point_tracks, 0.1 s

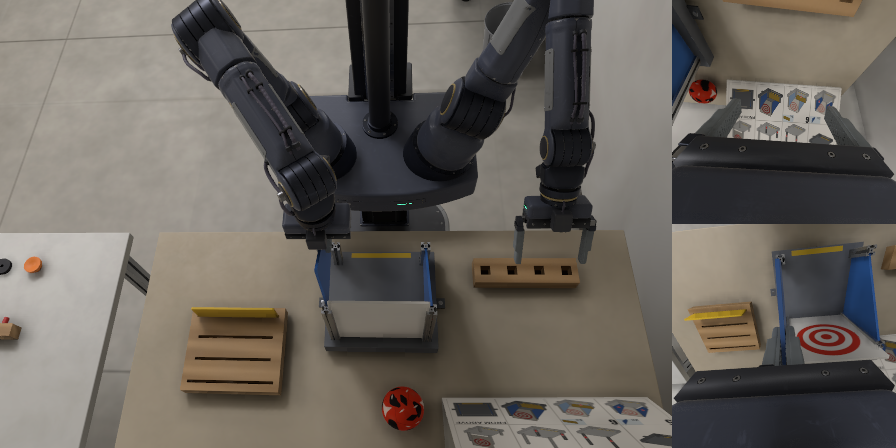R -23 39 1009, 9 46 89, 100 -1 -10, 4. L 415 63 1059, 6 89 46, 99 -1 -10, 110. Base. Camera 2072, -9 -46 -89
0: (314.8, 213.7, 0.903)
1: (316.2, 244.4, 1.010)
2: (329.4, 244.4, 1.008)
10: (557.2, 199.3, 1.003)
11: (584.0, 255.3, 1.052)
12: (514.6, 255.6, 1.065)
base: (0.000, 0.000, 0.000)

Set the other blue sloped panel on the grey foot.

0: (315.6, 217.5, 0.914)
1: (318.1, 247.4, 1.021)
2: (328.7, 247.4, 1.019)
10: (557.2, 199.2, 1.003)
11: (584.1, 255.2, 1.052)
12: (514.6, 255.5, 1.065)
